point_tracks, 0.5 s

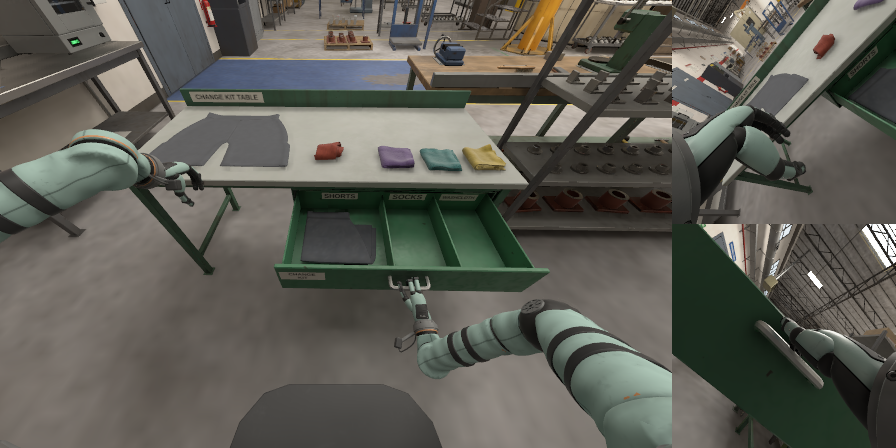R 236 217 731, -1 -19 98, 1 -98 -19, 0, tips 54 80 67, 19 65 87, 4 71 93. L -346 -73 548, 0 59 81, 0 81 -59, 39, tips 12 -13 104, 18 -65 105, 3 -65 105. Base. Head 0 42. Camera 753, 0 -66 -76
0: (421.6, 310.5, 0.614)
1: (407.0, 292.2, 0.733)
2: (407.4, 286.5, 0.730)
3: (0.054, 0.080, 0.067)
4: (0.019, 0.065, 0.087)
5: (0.004, 0.071, 0.093)
10: (163.0, 151.8, 0.451)
11: (188.9, 202.3, 0.531)
12: (197.9, 184.5, 0.566)
13: (0.012, -0.013, 0.104)
14: (0.018, -0.065, 0.105)
15: (0.003, -0.065, 0.105)
base: (0.000, 0.000, 0.000)
head: (0.001, 0.731)

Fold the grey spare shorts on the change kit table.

0: (431.7, 295.3, 0.548)
1: (414.1, 282.1, 0.669)
2: (414.4, 275.5, 0.667)
3: (0.054, 0.080, 0.068)
4: (0.019, 0.066, 0.087)
10: (162.9, 151.8, 0.451)
11: (188.9, 202.4, 0.531)
12: (197.9, 184.5, 0.566)
head: (-0.002, 0.731)
